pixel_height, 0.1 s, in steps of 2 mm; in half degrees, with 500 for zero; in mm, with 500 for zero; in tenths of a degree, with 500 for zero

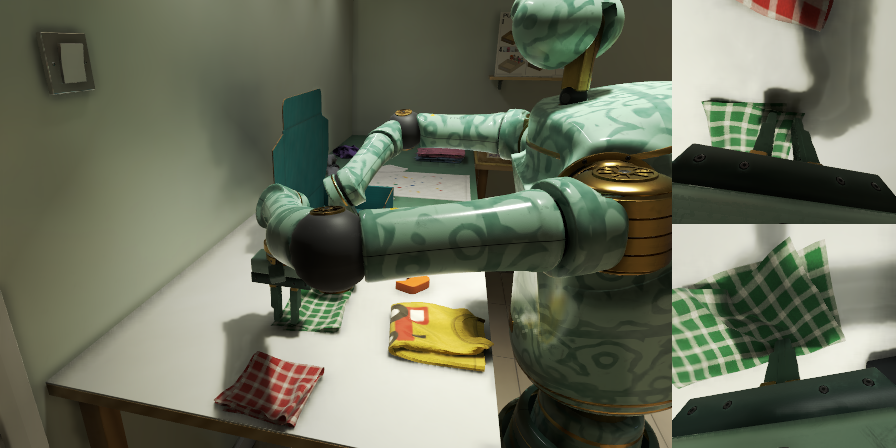R 17 472 859, 0 100 2, 25 -2 97, 0. L -94 466 726, -1 100 1, -97 -2 26, 22. Base. Camera 1266, 0 37 93, 100 0 0

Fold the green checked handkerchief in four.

R344282396500500500500 L286318395499499500500 B500500500
